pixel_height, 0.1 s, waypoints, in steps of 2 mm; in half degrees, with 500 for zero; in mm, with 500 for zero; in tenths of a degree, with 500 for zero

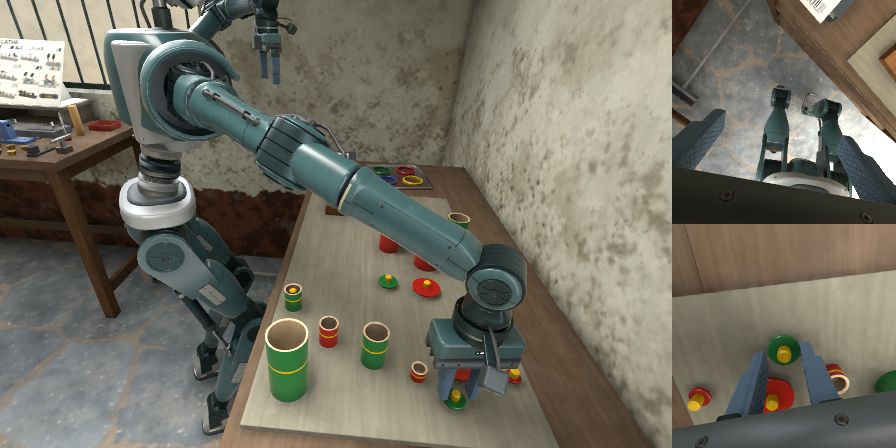R 197 459 314, 0 100 -1, -100 0 -4, 32. L -199 161 1156, 0 100 0, 44 0 -90, 110. Base. Camera 1321, 2 51 86, 100 -4 0

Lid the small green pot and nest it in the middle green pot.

R457388431501501501468 B500500500
